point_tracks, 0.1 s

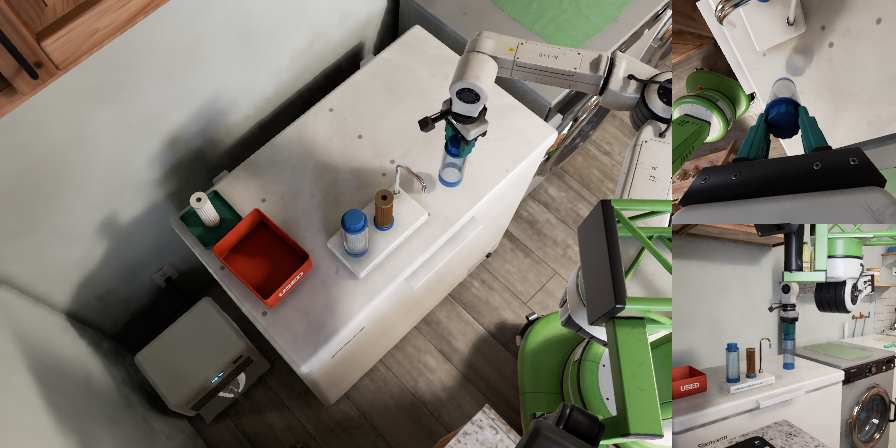R 268 -178 1300, 7 39 92, -53 -77 36, 41. Base. Camera 2204, -7 -39 -92
0: (464.5, 111.4, 1.190)
1: (465.8, 152.0, 1.289)
2: (449.0, 132.2, 1.311)
base: (0.000, 0.000, 0.000)

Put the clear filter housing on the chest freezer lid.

0: (462.6, 121.5, 1.224)
1: (457.8, 154.2, 1.331)
2: (452.8, 146.9, 1.339)
